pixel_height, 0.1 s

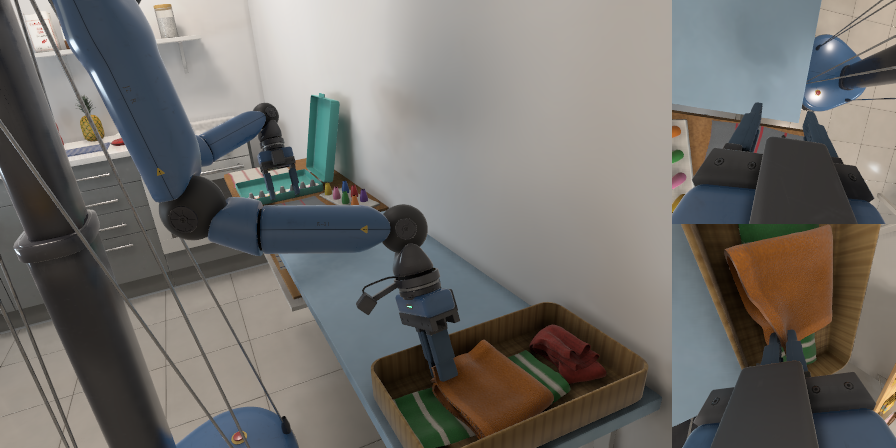R 111 489 527, 18 90 -39, 37 -43 -82, 12. L -190 400 1171, 15 91 -40, -94 0 -34, 60. Base. Camera 540, -4 40 92, 99 11 0

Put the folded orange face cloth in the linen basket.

R442367052503500502514 B500500500
